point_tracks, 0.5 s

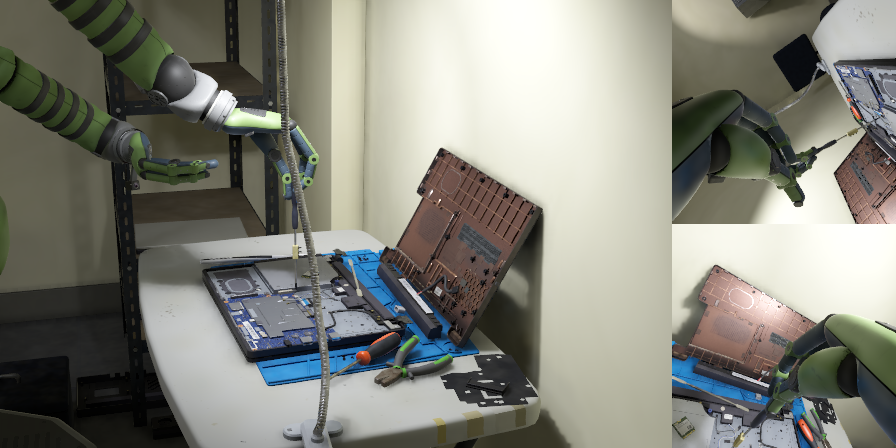R -71 -56 1431, 35 89 30, 94 -34 -8, 1, tips 17 33 147, 24 48 142, 6 50 141. L -225 -98 1560, 98 6 -17, 18 -31 93, 26, tips 15 -20 147, 23 -62 144, 7 -62 144. Camera 597, 0 -95 -31
0: (261.5, 117.3, 1.396)
1: (283.9, 189.9, 1.432)
2: (296.3, 185.2, 1.430)
3: (0.017, 0.033, 0.147)
4: (0.024, 0.048, 0.142)
5: (0.006, 0.050, 0.141)
10: (138.0, 162.1, 1.581)
11: (208.3, 162.3, 1.582)
12: (199.7, 169.2, 1.539)
13: (0.015, -0.020, 0.147)
14: (0.023, -0.062, 0.144)
15: (0.007, -0.062, 0.144)

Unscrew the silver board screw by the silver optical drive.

0: (271.5, 113.2, 1.426)
1: (287.0, 188.2, 1.441)
2: (295.7, 186.0, 1.427)
3: (0.017, 0.047, 0.145)
4: (0.021, 0.038, 0.137)
5: (0.006, 0.043, 0.138)
10: (138.1, 162.3, 1.581)
11: (208.5, 162.5, 1.582)
12: (199.8, 169.4, 1.539)
13: (0.015, -0.020, 0.146)
